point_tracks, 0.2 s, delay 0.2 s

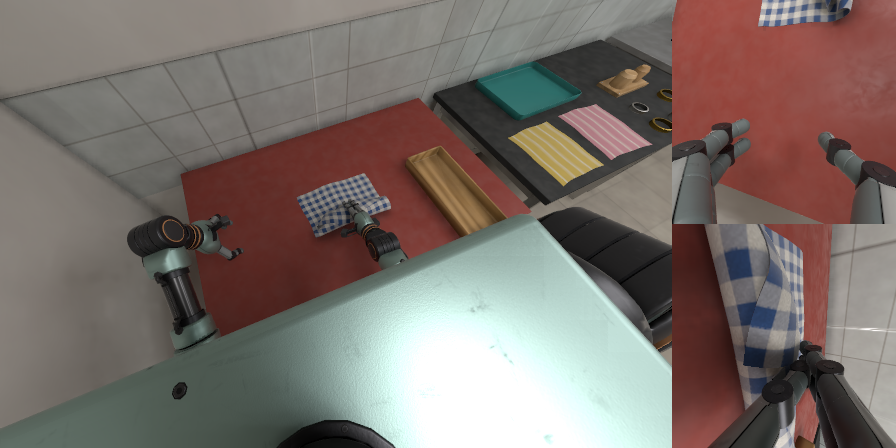R 53 -48 808, -34 -48 81, -21 -80 -56, 0, tips 0 24 142, 12 26 158, -12 25 157. L -311 41 670, 16 7 99, 51 85 -14, 74, tips 0 46 146, 12 -45 147, -12 -45 147. Base. Camera 743, 0 -45 -89
0: (364.3, 225.8, 0.711)
1: (350.0, 211.9, 0.814)
2: (349.1, 207.3, 0.802)
3: (0.000, 0.024, 0.142)
4: (0.012, 0.026, 0.158)
5: (-0.012, 0.025, 0.157)
10: (201.3, 236.2, 0.552)
11: (238.3, 250.1, 0.664)
12: (224.3, 223.2, 0.677)
13: (0.000, 0.046, 0.146)
14: (0.012, -0.045, 0.147)
15: (-0.012, -0.045, 0.147)
base: (0.000, 0.000, 0.000)

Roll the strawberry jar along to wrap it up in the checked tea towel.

0: (352.6, 203.8, 0.746)
1: (340.4, 193.4, 0.849)
2: (339.4, 188.7, 0.838)
3: (0.000, 0.048, 0.122)
4: (0.012, 0.015, 0.157)
5: (-0.012, 0.014, 0.156)
10: (201.4, 235.8, 0.553)
11: (238.4, 249.9, 0.665)
12: (224.3, 222.9, 0.678)
